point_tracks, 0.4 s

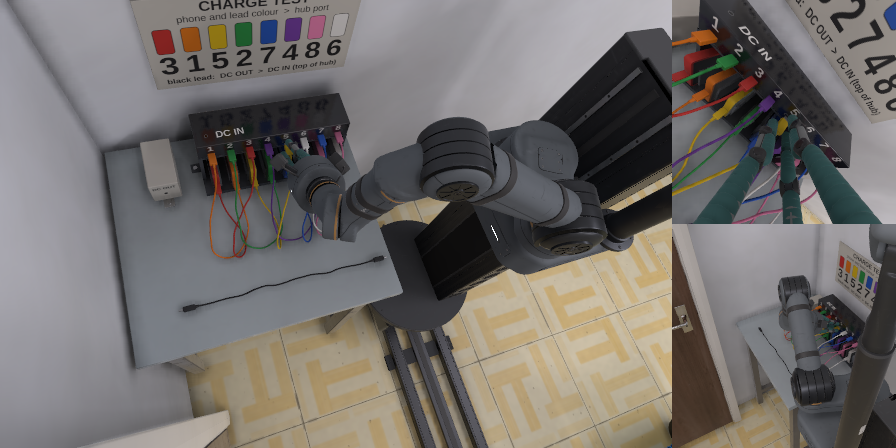R -101 -162 955, -37 -51 77, -5 -82 -57, 19. Base. Camera 960, 17 -38 -91
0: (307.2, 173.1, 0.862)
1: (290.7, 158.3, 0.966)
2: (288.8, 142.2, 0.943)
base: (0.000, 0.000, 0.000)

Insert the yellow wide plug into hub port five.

0: (305.8, 169.3, 0.865)
1: (289.1, 151.1, 0.963)
2: (288.1, 142.8, 0.952)
